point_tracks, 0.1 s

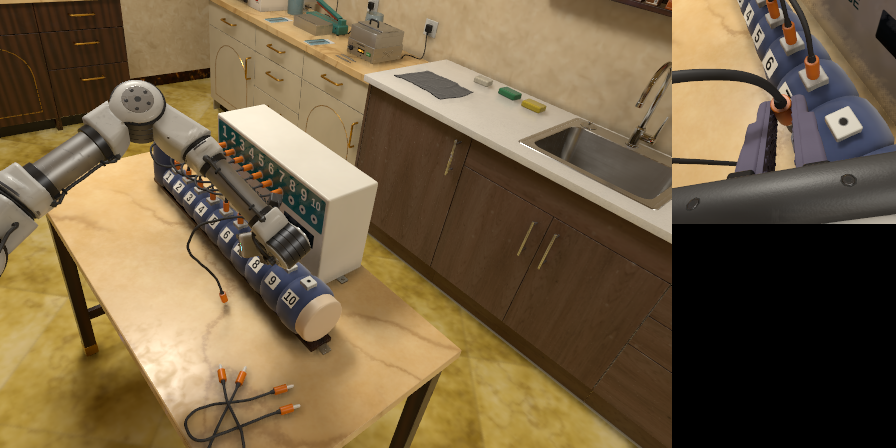R -185 31 1084, -44 -5 90, 89 -17 42, 14. Base. Camera 1687, 13 -79 -59
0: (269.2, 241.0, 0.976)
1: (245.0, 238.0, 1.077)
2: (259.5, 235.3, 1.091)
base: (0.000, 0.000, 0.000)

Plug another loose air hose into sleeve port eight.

0: (279.9, 240.5, 0.988)
1: (257.9, 237.1, 1.091)
2: (266.3, 235.5, 1.100)
